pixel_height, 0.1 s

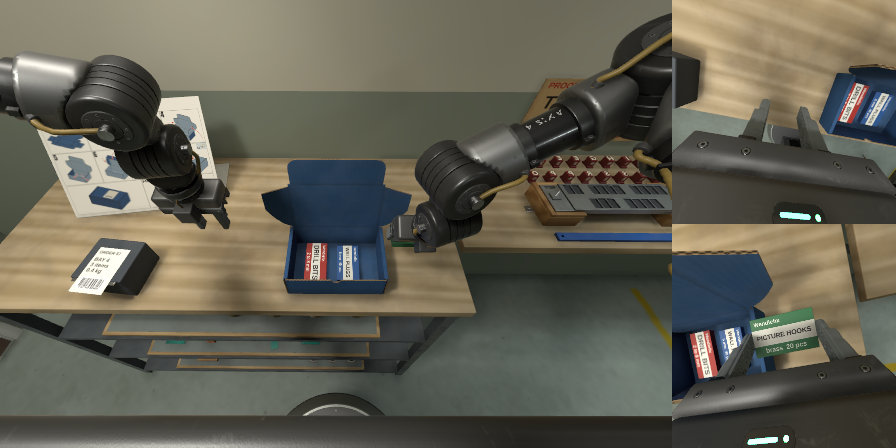R 168 508 366, 0 87 49, 100 0 -1, 84. L -254 453 358, 0 99 17, 100 0 -1, 39. Base. Head 0 52. Camera 639, 0 79 62, 100 0 0

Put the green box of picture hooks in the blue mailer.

R381236127500500500498 L213222187 B500500500
